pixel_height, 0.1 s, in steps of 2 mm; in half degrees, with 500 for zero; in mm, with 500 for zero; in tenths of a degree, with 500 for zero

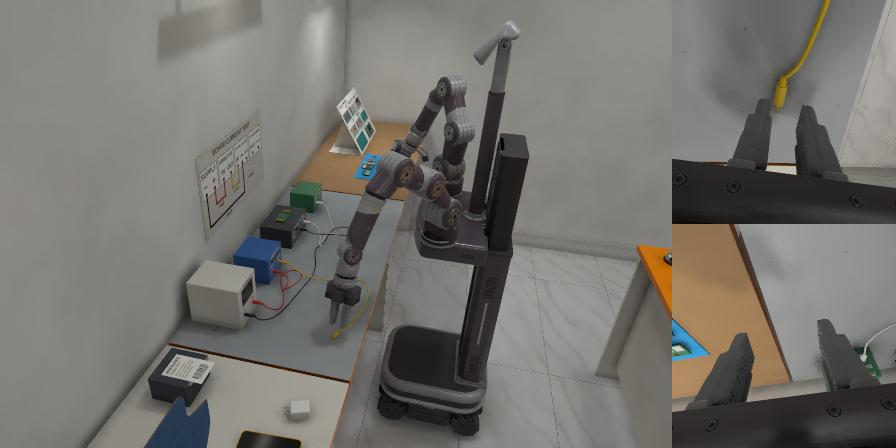R 273 909 2043, -41 90 11, -25 0 -97, 60. L 25 1015 1162, -13 96 -24, 88 0 -47, 26. Base. Camera 1869, 1 50 87, 100 -2 0

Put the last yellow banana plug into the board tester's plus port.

R393170480500500500500 L337323423500500500500
